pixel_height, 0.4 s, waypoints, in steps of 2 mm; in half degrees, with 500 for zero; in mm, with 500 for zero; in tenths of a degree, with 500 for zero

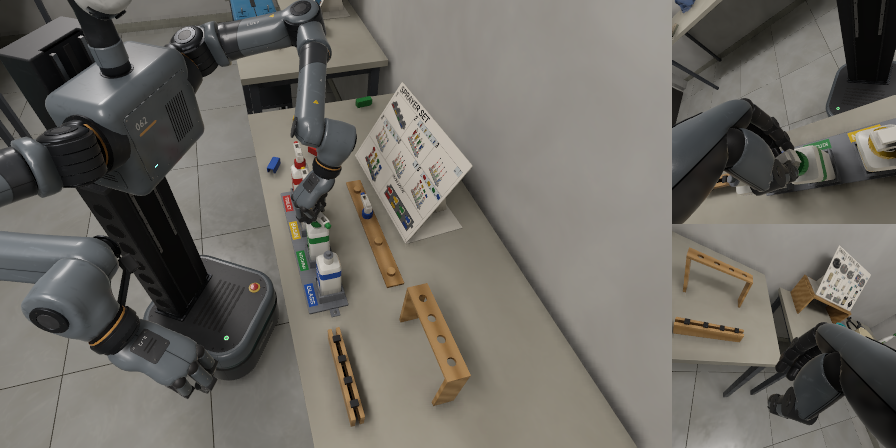R -228 636 235, 0 100 0, 94 0 -33, 28, tips 16 24 123, 26 69 124, 6 69 124, -13 40 66. L -52 757 683, 20 97 13, 81 -24 53, 13, tips 17 -32 123, 25 -61 124, 6 -61 124, -14 -43 56. Base. Camera 1720, 0 76 65, 100 0 0

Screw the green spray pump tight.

R189371542500500500499t500500500i500500500m500500500r500500500 L314210483500500499487t500501500i500499500m500501500r500500500
